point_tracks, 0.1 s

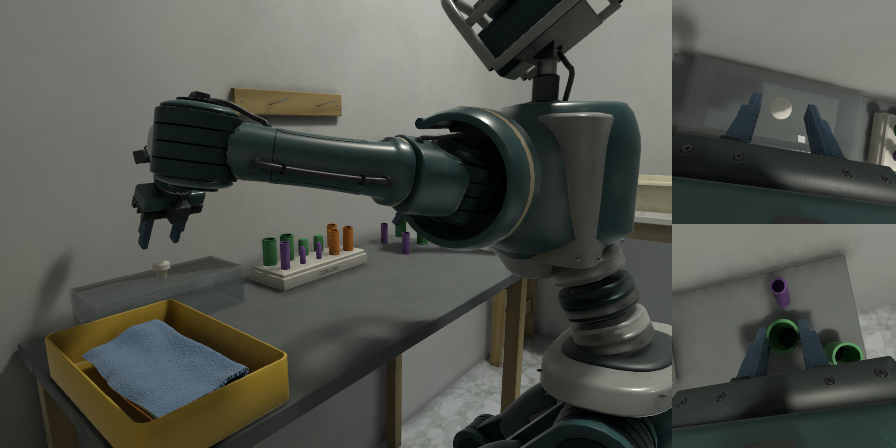R 196 -13 1372, -39 74 54, 68 -17 72, 33. L -332 27 853, -40 74 55, 68 -16 71, 50. Base. Camera 345, -2 -98 -20
0: (418.8, 187.6, 1.307)
1: (394.5, 220.2, 1.353)
2: (404.4, 217.3, 1.391)
10: (171.6, 187.6, 0.787)
11: (176.2, 234.0, 0.878)
12: (140.3, 240.8, 0.828)
base: (0.000, 0.000, 0.000)

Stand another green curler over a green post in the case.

0: (418.5, 181.5, 1.303)
1: (394.6, 214.3, 1.351)
2: (403.6, 211.8, 1.385)
10: (171.6, 187.5, 0.787)
11: (176.2, 233.9, 0.878)
12: (140.3, 240.7, 0.828)
